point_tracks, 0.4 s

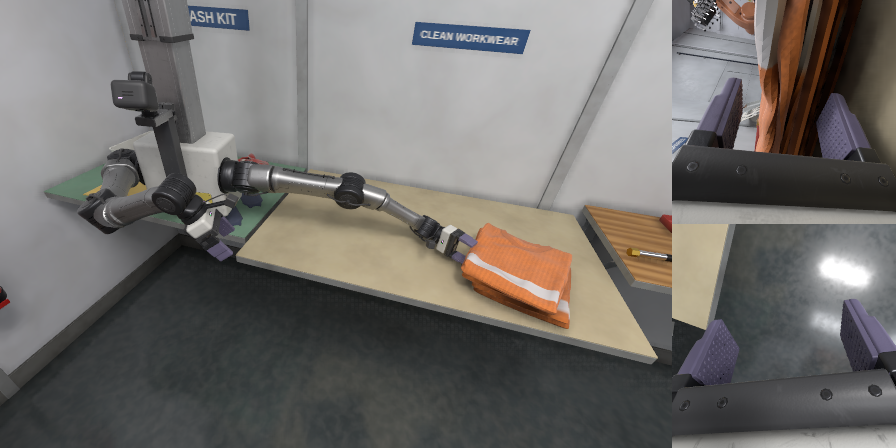R -289 46 849, 47 66 58, 21 56 -80, 94. L 455 96 1120, 66 48 -58, -7 81 59, 68. Base. Camera 1555, 5 -82 -57
0: (190.6, 209.0, 0.780)
1: (225.6, 228.0, 0.895)
2: (222.7, 254.3, 0.804)
10: (437.8, 233.4, 1.189)
11: (463.2, 260.3, 1.146)
12: (471.2, 240.9, 1.094)
base: (0.000, 0.000, 0.000)

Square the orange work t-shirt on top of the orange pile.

0: (190.6, 208.9, 0.780)
1: (225.6, 227.9, 0.896)
2: (222.7, 254.2, 0.804)
10: (434.7, 238.5, 1.162)
11: (461.4, 265.6, 1.122)
12: (469.5, 246.0, 1.070)
